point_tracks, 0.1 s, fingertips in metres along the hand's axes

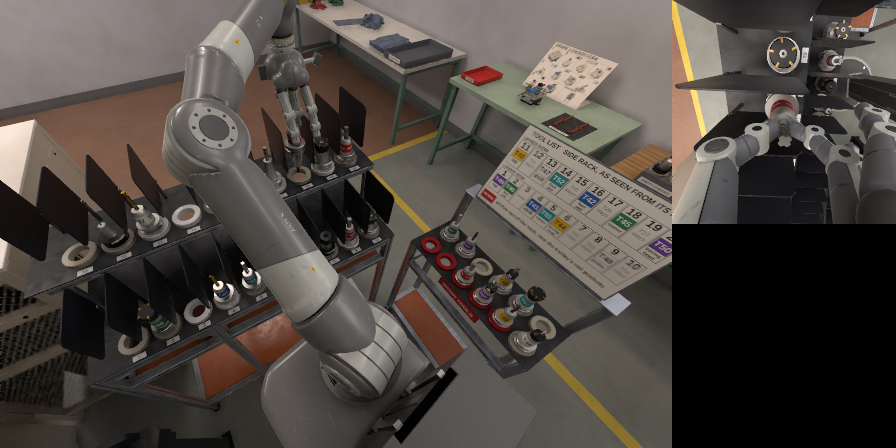R -124 -296 763, 0 61 79, 49 69 -54, 9, tips 0 -18 175, 30 95 176, 0 15 178, -30 95 176. Base. Head -40 52. Camera 1842, 0 -61 -79
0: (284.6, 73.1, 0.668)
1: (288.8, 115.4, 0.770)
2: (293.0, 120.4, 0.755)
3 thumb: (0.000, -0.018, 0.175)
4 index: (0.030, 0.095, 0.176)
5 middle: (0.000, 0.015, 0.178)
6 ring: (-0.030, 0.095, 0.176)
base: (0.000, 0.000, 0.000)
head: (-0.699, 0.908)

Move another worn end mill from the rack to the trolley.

0: (289.1, 74.5, 0.645)
1: (293.5, 118.7, 0.745)
2: (296.5, 122.2, 0.735)
3 thumb: (0.000, 0.006, 0.163)
4 index: (0.030, 0.095, 0.177)
5 middle: (0.000, -0.022, 0.156)
6 ring: (-0.030, 0.094, 0.176)
